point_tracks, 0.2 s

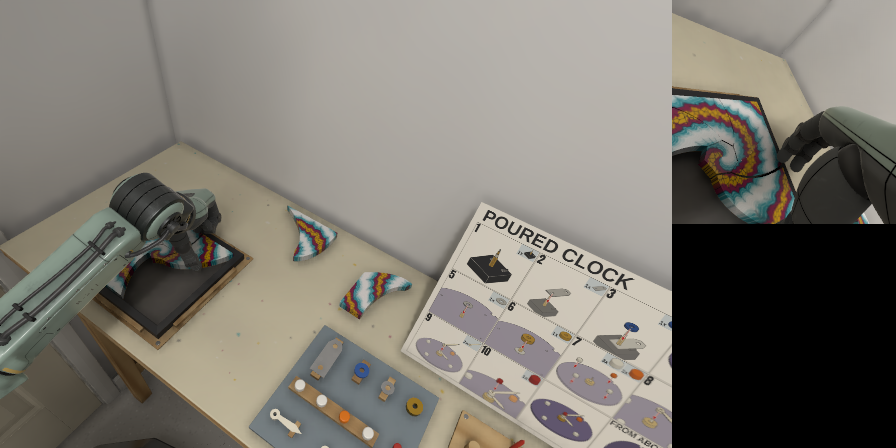R -267 38 776, 4 66 75, -9 -75 66, 75, tips 19 9 149, 31 103 150, 8 103 150, -13 48 79. Base. Camera 666, 12 -68 -73
0: (176.4, 199.2, 0.686)
1: (194.0, 262.4, 0.745)
2: (200.6, 224.1, 0.808)
3: (0.019, 0.009, 0.149)
4: (0.031, 0.103, 0.150)
5: (0.008, 0.103, 0.150)
6: (-0.013, 0.048, 0.079)
base: (0.000, 0.000, 0.000)

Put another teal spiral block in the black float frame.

0: (176.3, 197.6, 0.683)
1: (193.9, 260.8, 0.743)
2: (200.6, 223.3, 0.804)
3: (0.019, 0.011, 0.149)
4: (0.031, 0.101, 0.150)
5: (0.008, 0.101, 0.150)
